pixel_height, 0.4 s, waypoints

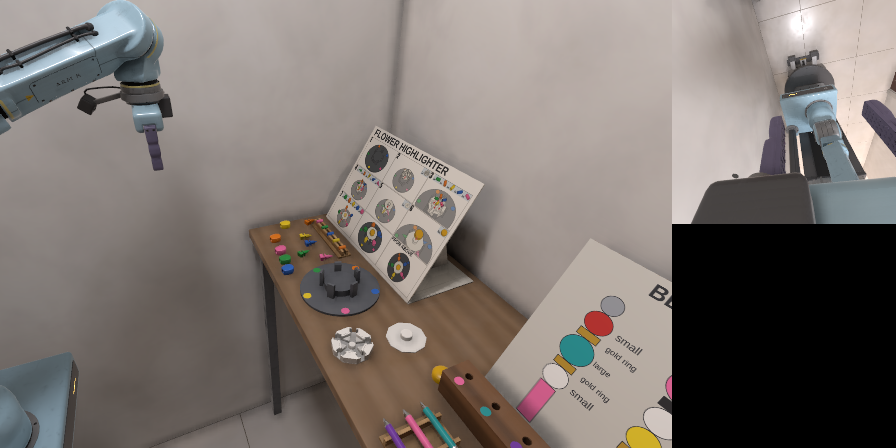R -334 270 718, 0 100 0, 43 0 -90, 72. Base. Camera 596, 2 51 86, 100 -3 0

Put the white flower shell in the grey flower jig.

R153147326 B551500500
